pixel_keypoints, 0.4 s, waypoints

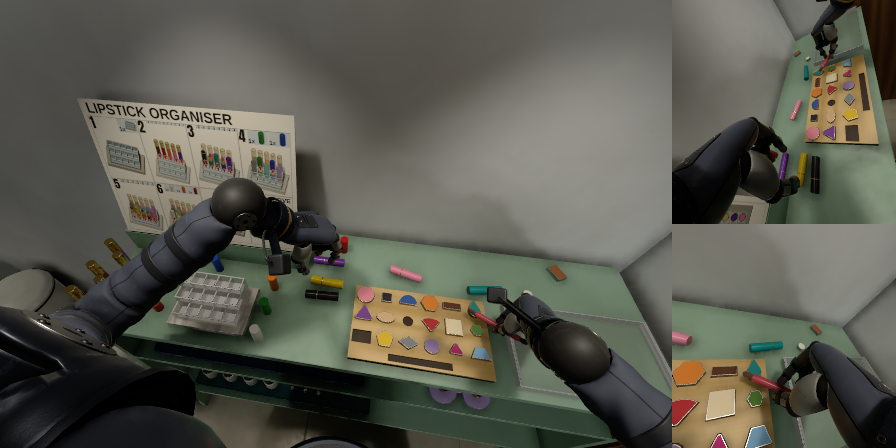R 326 199 609, -17 54 83, 65 -57 50, 0, tips 15 35 124, 16 57 125, 6 44 65, -10 41 59, -21 41 53. L -33 77 590, 0 66 75, -89 33 -30, 24, tips 15 -20 124, 15 -74 125, 6 -44 74, -10 -40 66, -22 -39 59. Base. Camera 642, 0 -66 -75

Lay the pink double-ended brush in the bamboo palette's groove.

R648650466610686462611676461t500506498i501495499m500500500r500500500l500500500 L479496501471565499493551502t500500500i500500500m500500500r500500500l500500500 B500500500
